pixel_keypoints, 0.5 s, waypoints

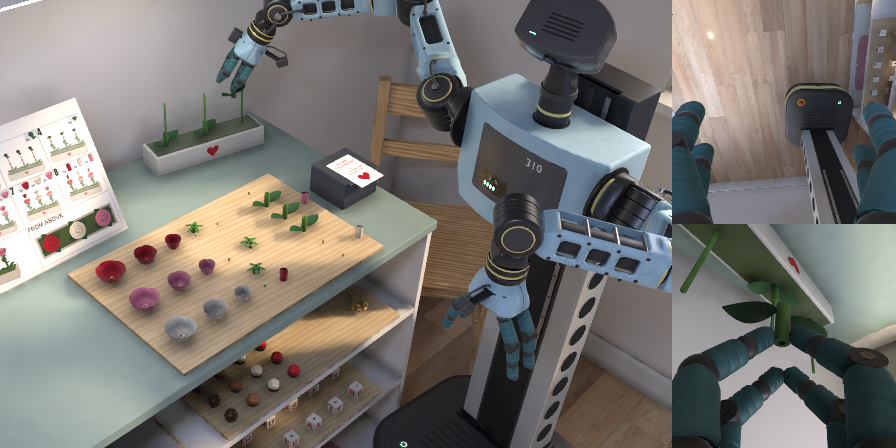R -250 -334 2042, -56 63 53, -3 63 -78, 9, tips 19 -13 130, 19 11 131, -19 6 131, -19 -7 131. L 229 175 1328, -8 79 61, -64 -50 57, 112, tips 19 66 131, 19 -66 131, -19 -66 131, -19 66 131. Base. Camera 2012, 8 -79 -61

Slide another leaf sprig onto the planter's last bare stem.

R427199530402253527401259530t500501499i500497499m500496499r500504498 L665582500618635500683710500 B500500500
